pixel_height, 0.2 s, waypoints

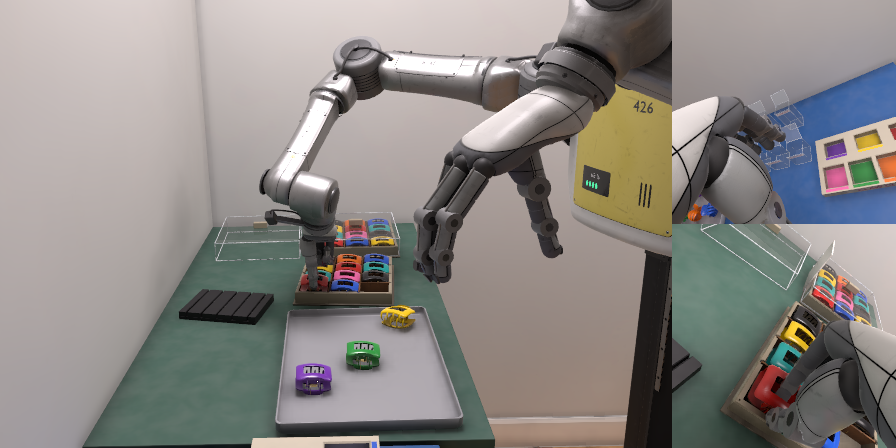R -56 516 1292, -1 100 -3, 6 3 100, 0, tips 17 39 134, 17 62 135, 7 49 68, -12 47 60. L 133 201 565, 0 100 0, 94 0 35, 104, tips 9 10 133, 25 -112 135, 7 -113 135, -11 -113 131. Base. Camera 566, -1 29 96, 100 2 0

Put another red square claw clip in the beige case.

R313282043500500500500t500511496i502489496m500500500r500499500 L489249365 B500500500
